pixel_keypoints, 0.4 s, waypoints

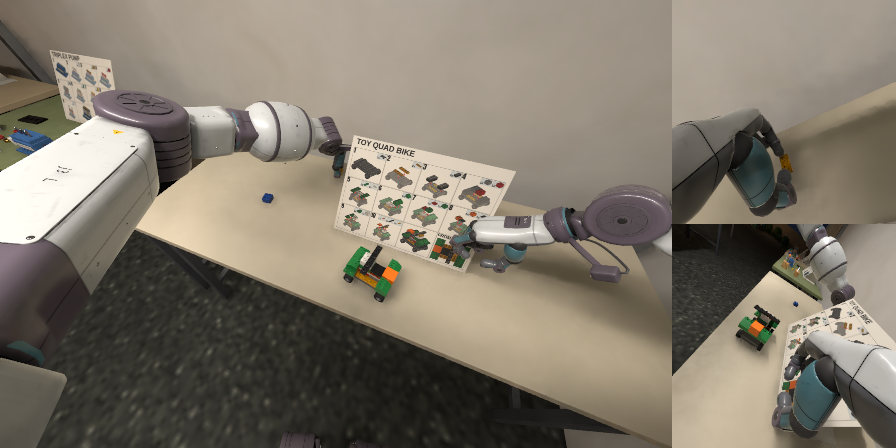R 333 88 544, 0 63 78, -83 -43 35, 11, tips 24 36 133, 26 80 135, 8 55 93. L 14 -220 933, 1 63 78, -18 77 -62, 13, tips 24 -34 134, 26 -79 135, 9 -54 86. Base. Head 6 51. Camera 605, 0 -63 -77

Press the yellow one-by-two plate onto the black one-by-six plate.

R663508499644558498628547502t500500500i501500500m500500500 L495356477496401484496396476t501491496i502509497m500500498 B500500500 E498500
